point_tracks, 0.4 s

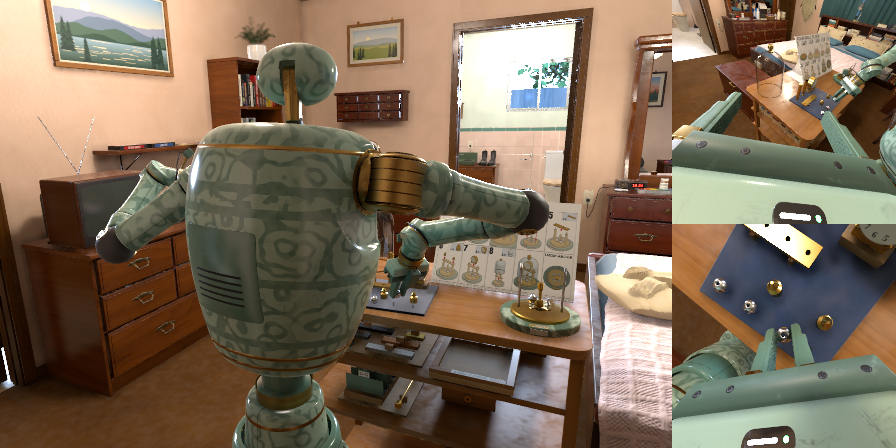R 175 194 1284, -16 78 61, 91 -12 40, 21. L -333 -107 1397, 93 16 33, 27 32 -91, 110. Base. Camera 537, -2 -97 -23
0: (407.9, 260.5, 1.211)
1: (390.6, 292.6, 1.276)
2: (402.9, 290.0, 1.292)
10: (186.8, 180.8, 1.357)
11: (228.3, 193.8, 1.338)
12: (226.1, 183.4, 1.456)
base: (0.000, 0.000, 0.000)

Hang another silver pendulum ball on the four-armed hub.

0: (440.3, 253.2, 1.151)
1: (424.4, 286.4, 1.221)
2: (430.7, 285.2, 1.228)
10: (186.9, 180.7, 1.357)
11: (228.3, 193.7, 1.337)
12: (226.1, 183.3, 1.456)
